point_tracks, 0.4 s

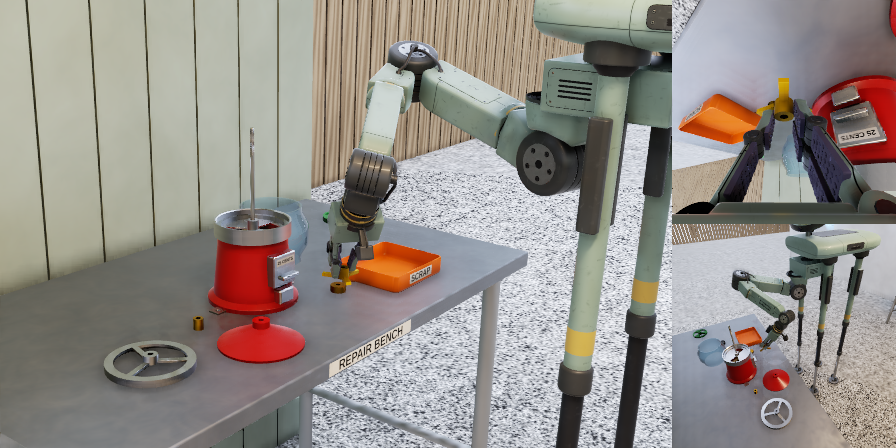R 14 69 1606, -16 61 77, -97 6 -25, 21. Base. Camera 645, 2 -95 -30
0: (354.3, 220.5, 1.513)
1: (353.4, 260.4, 1.611)
2: (331.6, 262.1, 1.601)
base: (0.000, 0.000, 0.000)

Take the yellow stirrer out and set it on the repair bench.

0: (355.3, 256.0, 1.529)
1: (350.6, 294.2, 1.624)
2: (339.5, 294.9, 1.620)
